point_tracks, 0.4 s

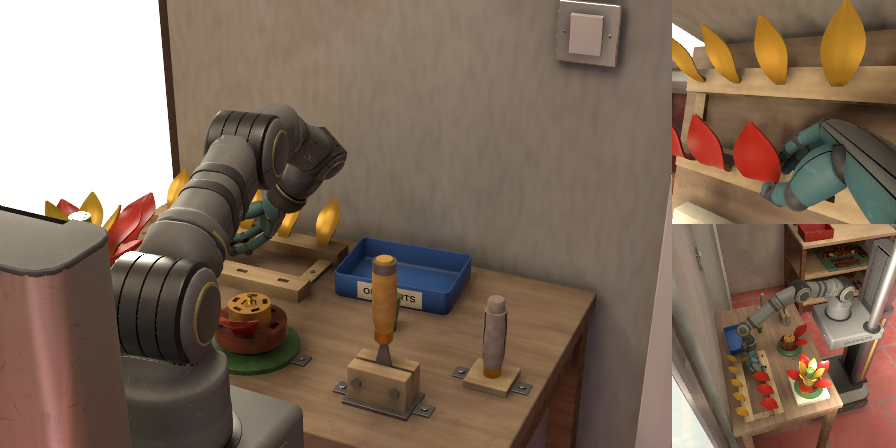R -175 21 1661, -92 39 0, 24 57 79, 20, tips 13 23 104, 18 55 105, 3 56 105. Base. Camera 1592, -1 -90 -43
0: (293.7, 206.5, 1.661)
1: (218.4, 229.1, 1.646)
2: (226.8, 243.5, 1.677)
3: (0.013, 0.023, 0.104)
4: (0.018, 0.055, 0.105)
5: (0.003, 0.056, 0.105)
base: (0.000, 0.000, 0.000)

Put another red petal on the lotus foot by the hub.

0: (279.6, 207.5, 1.662)
1: (204.9, 232.1, 1.649)
2: (213.9, 245.4, 1.681)
3: (0.012, 0.024, 0.105)
